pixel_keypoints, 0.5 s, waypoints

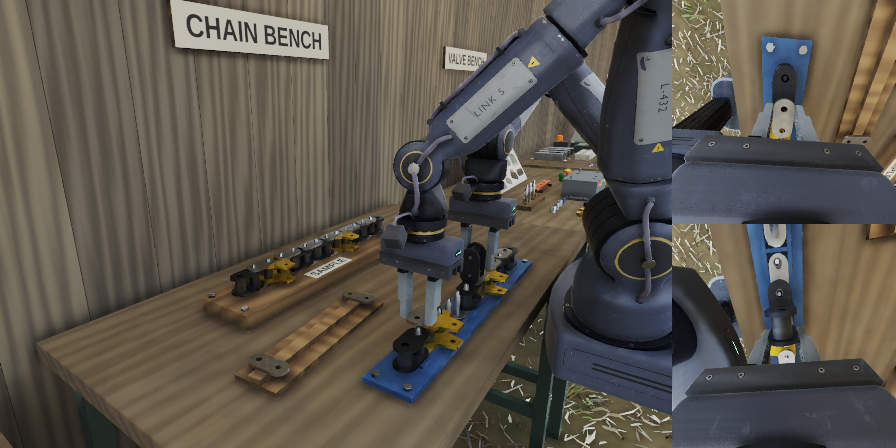R 270 67 830, 1 96 27, -79 -16 59, 36. L 123 132 649, 2 96 29, -78 -16 60, 30. Base. Camera 397, -2 -96 -28

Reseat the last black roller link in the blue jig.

R645459500649552511631547494 L584523503576632489588638517 B500500500
